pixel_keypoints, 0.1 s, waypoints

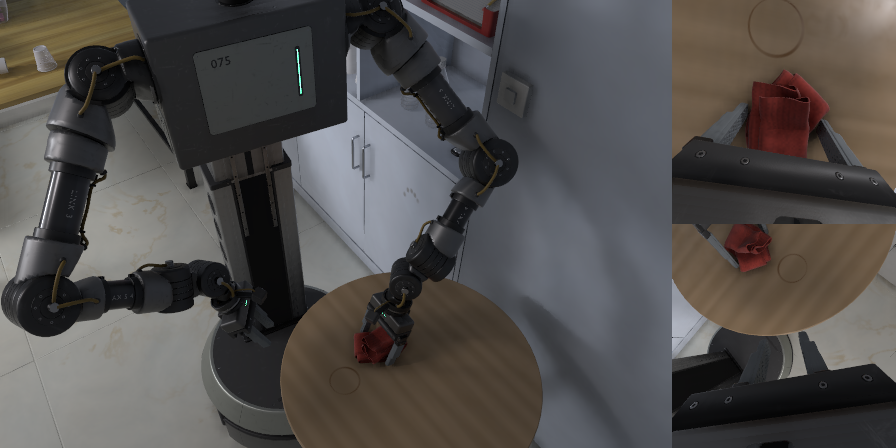R -155 241 1292, 51 63 59, -5 70 -71, 41. L 100 286 1388, -26 80 54, -52 -59 62, 96. Base. Camera 1818, -3 -71 -70

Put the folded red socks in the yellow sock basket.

R397617500431643500428677500 L555625502529659496550699508 B500500500
